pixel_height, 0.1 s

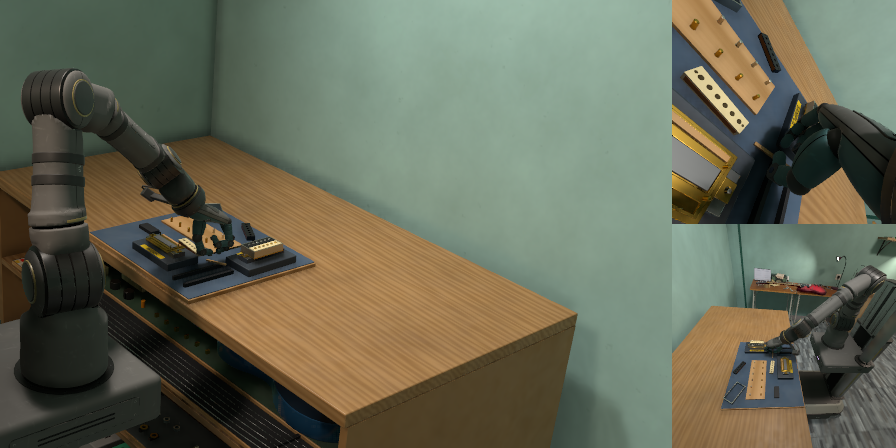R -149 814 1746, 13 98 -15, 81 -2 58, 1, tips 15 29 90, 15 50 91, 6 36 62. Base. Camera 843, 4 38 92, 100 -10 0

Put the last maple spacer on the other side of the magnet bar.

R213259022500499500502t500498500i500501500m500500500 B500500500
